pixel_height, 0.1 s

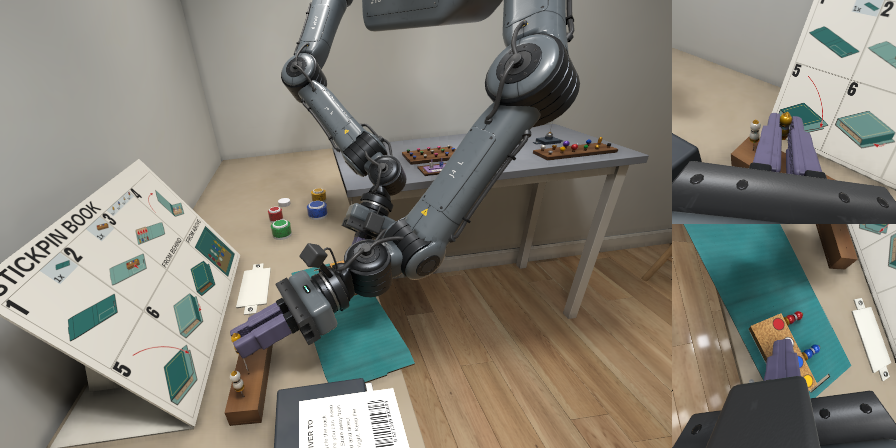R -3 417 568, -44 70 -56, -86 -50 4, 0. L -157 358 335, -87 19 -45, -45 0 89, 12. Base. Camera 453, -4 48 87, 100 8 0

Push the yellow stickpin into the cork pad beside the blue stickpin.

R351268032501500500500 L243325110504501490488 B500500500
